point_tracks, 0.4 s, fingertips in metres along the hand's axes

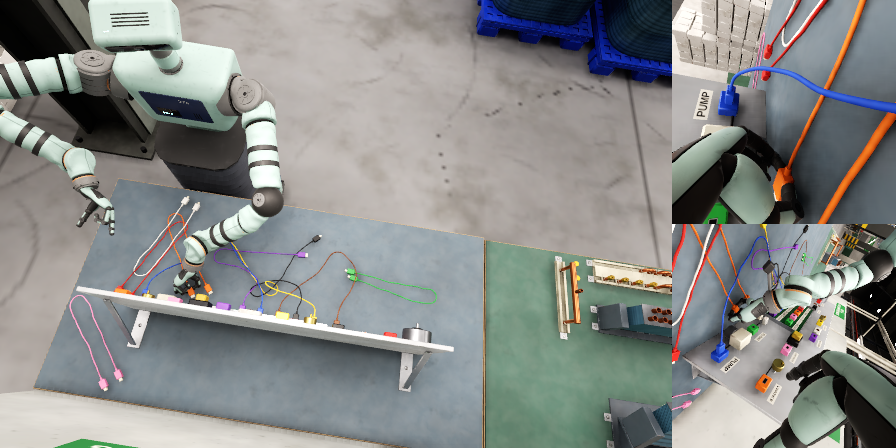R -698 12 1079, -24 97 -2, 97 24 -3, 60, tips 13 -10 103, 13 88 104, 5 37 62. L -492 230 1263, 16 73 66, 86 -43 27, 6, tips 13 -27 90, 15 -53 91, 5 -38 53. Base. Camera 1290, 6 -35 -93
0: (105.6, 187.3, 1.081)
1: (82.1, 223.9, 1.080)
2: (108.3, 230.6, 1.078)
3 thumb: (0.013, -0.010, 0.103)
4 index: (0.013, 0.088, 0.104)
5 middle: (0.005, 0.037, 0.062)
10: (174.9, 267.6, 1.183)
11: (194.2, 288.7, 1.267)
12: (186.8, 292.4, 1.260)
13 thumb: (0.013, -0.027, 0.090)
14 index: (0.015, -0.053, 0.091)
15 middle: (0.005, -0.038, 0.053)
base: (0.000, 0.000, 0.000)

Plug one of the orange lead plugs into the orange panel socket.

0: (105.6, 187.6, 1.081)
1: (82.1, 224.2, 1.080)
2: (108.3, 230.9, 1.078)
3 thumb: (0.012, -0.010, 0.103)
5 middle: (0.006, 0.037, 0.062)
10: (173.4, 266.5, 1.174)
11: (191.9, 288.5, 1.255)
12: (186.1, 291.3, 1.250)
13 thumb: (0.017, -0.046, 0.078)
14 index: (0.019, -0.034, 0.079)
